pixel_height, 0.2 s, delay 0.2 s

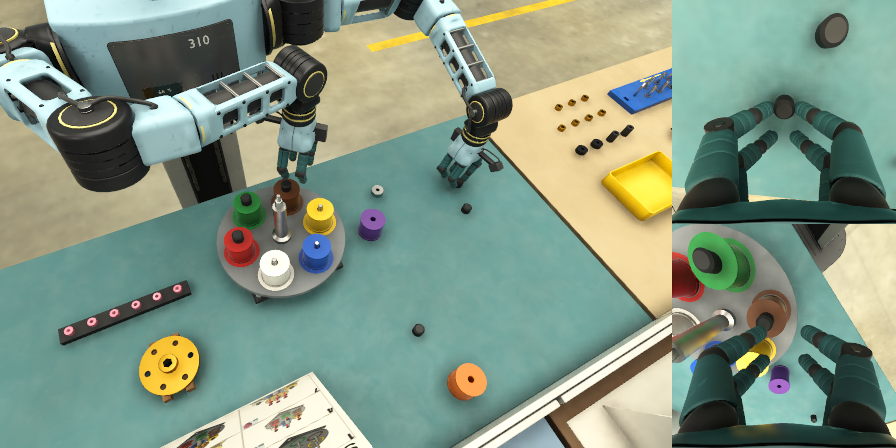R -34 633 535, -2 100 -2, 23 3 97, 34, tips 18 -25 131, 19 25 131, -19 25 131, -19 -25 131. L 351 761 637, 0 100 0, -81 0 -59, 19, tips 19 18 131, 19 -18 131, -19 -15 130, -19 15 130. Base. Camera 783, 6 84 53, 100 -7 0

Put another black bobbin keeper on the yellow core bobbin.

R297166149500500500499t500500500i500500500m500500500r500500500 L457167051500500500483t500494498i500509497m500506498r500494498 B500500500
